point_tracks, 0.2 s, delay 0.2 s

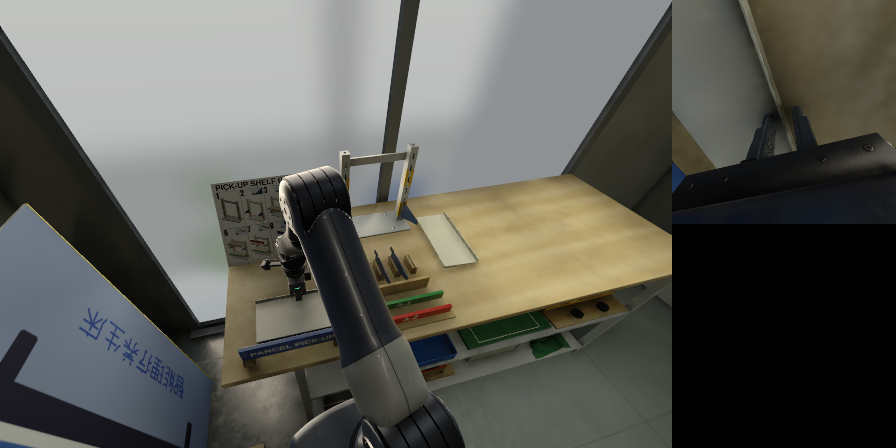R -123 226 892, -1 74 67, -23 -65 72, 24. Base. Camera 783, 0 -74 -67
0: (293.8, 269.0, 0.812)
1: (298.1, 297.8, 0.876)
2: (296.4, 286.6, 0.908)
base: (0.000, 0.000, 0.000)

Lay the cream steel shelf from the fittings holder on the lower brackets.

0: (293.8, 268.8, 0.811)
1: (297.7, 294.5, 0.885)
2: (296.9, 289.4, 0.899)
